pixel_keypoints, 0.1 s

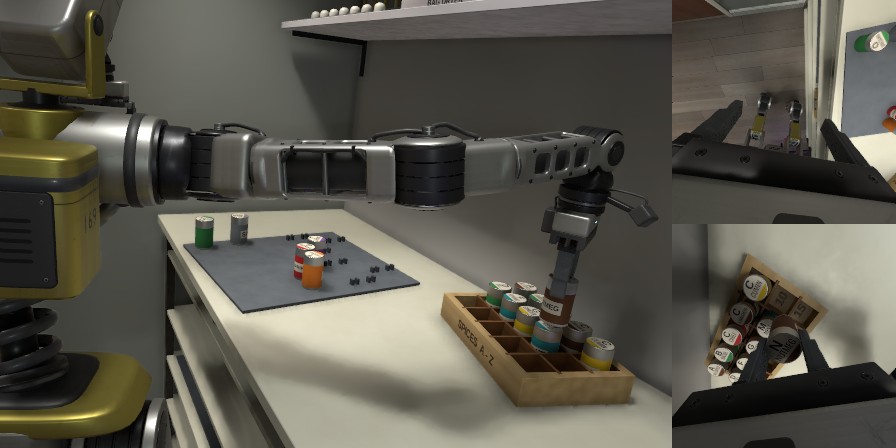R 346 93 793, -10 96 28, -56 17 -81, 42. L -473 -163 1029, -10 96 27, 99 6 16, 110. Base. Camera 444, 10 -96 -27

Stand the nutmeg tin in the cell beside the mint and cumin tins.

R758487483742593481735609487 L261284500 B500500500
